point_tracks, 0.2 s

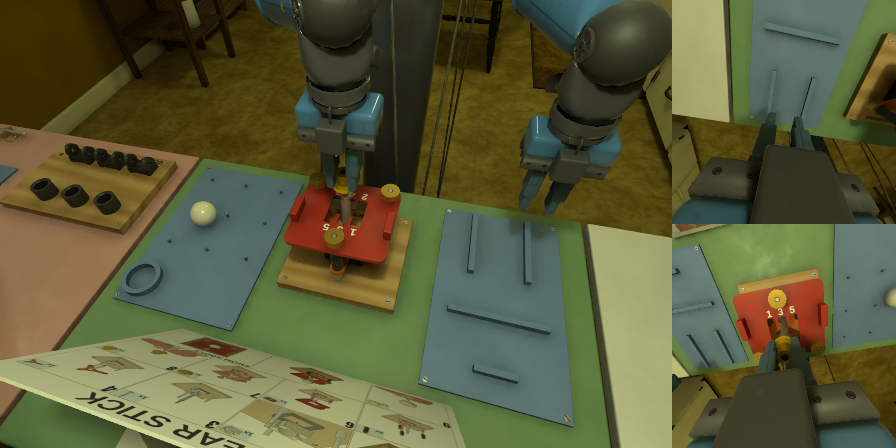R 10 -65 523, 5 63 78, -96 -19 22, 20. L 289 -34 537, 5 63 78, -96 -19 22, 24. Base. Camera 558, -6 -63 -77
0: (338.3, 100.2, 0.429)
1: (356.1, 178.5, 0.518)
2: (328.6, 173.8, 0.527)
10: (573.9, 130.7, 0.444)
11: (520.8, 196.7, 0.542)
12: (553.7, 202.1, 0.532)
base: (0.000, 0.000, 0.000)

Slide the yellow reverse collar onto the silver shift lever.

0: (338.3, 101.4, 0.431)
1: (353.2, 178.9, 0.520)
2: (331.5, 175.2, 0.527)
